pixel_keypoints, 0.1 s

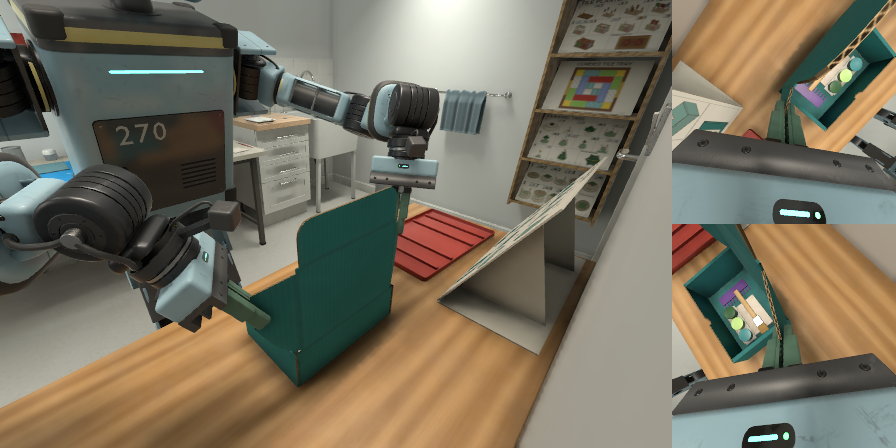R -101 118 396, 58 62 52, 30 44 -85, 2. L 110 5 554, -10 99 13, -95 -14 27, 2. Base. Camera 442, 1 -89 -45

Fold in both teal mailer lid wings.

R353534592424617530421631539 L555402509549502500558503509 B500500500
